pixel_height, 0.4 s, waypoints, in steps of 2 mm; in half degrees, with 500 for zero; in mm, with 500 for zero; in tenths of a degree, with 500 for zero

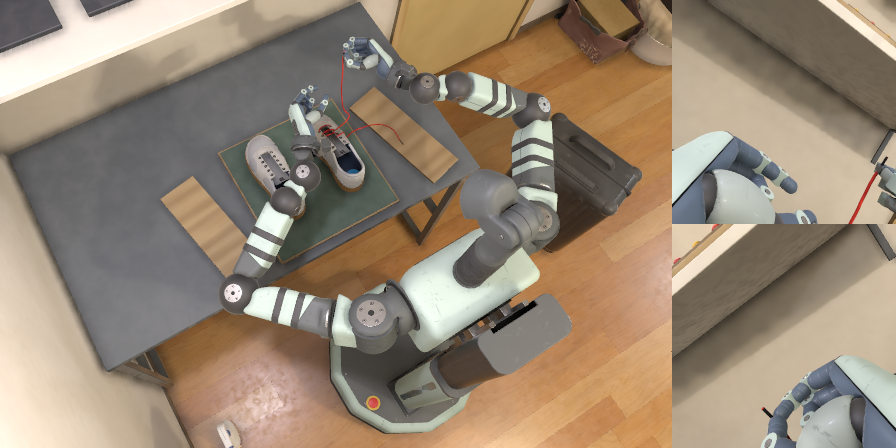R 82 1084 807, -99 3 -13, -14 -6 99, 0, tips 14 35 91, 16 45 92, 6 38 53, -8 36 47. L 33 1139 739, 59 2 81, 79 19 -58, 9, tips 12 -24 105, 13 -55 106, 5 -36 62, -8 -34 55. Base. Camera 2260, 6 94 35, 100 -6 0

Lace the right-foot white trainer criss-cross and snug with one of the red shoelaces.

R337047607493508502501t501507496i501493496m500499501r500500500 L326081574501488480499t500500499i500500500m500500500r500500499 B500500500
